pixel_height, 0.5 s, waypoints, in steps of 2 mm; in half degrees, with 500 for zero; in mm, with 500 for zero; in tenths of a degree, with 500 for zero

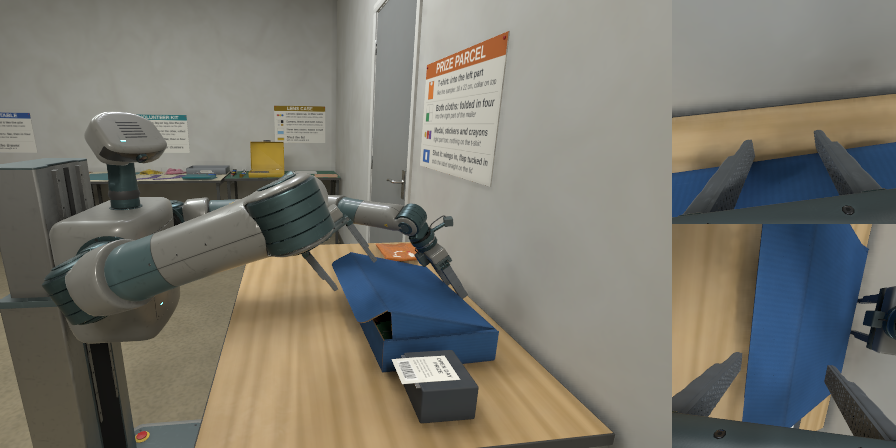R 46 355 869, 58 81 10, 80 -59 14, 110. L 355 458 1005, 57 81 10, 18 0 -98, 79. Base. Camera 1302, 0 26 97, 100 -1 0

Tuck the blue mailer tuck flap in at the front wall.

R362286455500500500500 L453288419500500501501 B500500500
